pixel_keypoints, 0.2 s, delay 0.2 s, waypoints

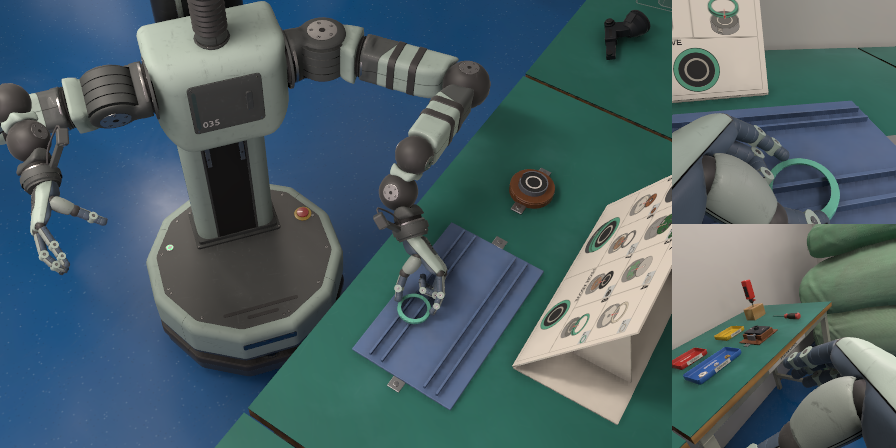R -406 29 1349, 80 59 10, -44 69 -58, 81, tips 13 -10 103, 18 89 104, 3 90 105, -11 90 102. L 143 139 1500, -31 94 11, -91 -33 25, 34, tips 13 -7 104, 13 -71 105, 6 -37 62, -8 -34 55. Base. Camera 2089, -1 -60 -80

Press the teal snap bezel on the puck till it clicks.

R185459500266493500228559500 L600520500567608500591622501t500493500i500501500m500500500r500500500 B500500500
